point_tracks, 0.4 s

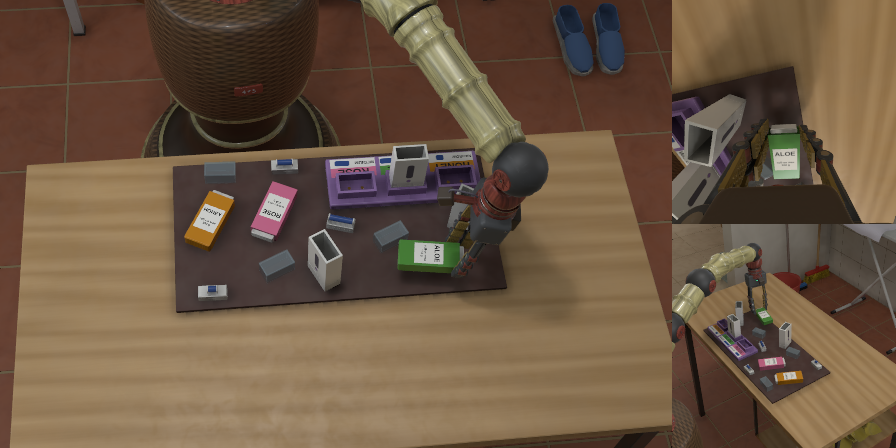R 213 52 1770, -22 48 85, -7 86 -50, 48. Camera 2442, 4 -51 -86
0: (483.3, 219.5, 1.668)
1: (459.7, 236.1, 1.787)
2: (459.2, 270.7, 1.753)

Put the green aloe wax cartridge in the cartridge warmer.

0: (483.1, 203.7, 1.618)
1: (469.4, 224.1, 1.737)
2: (458.8, 251.8, 1.710)
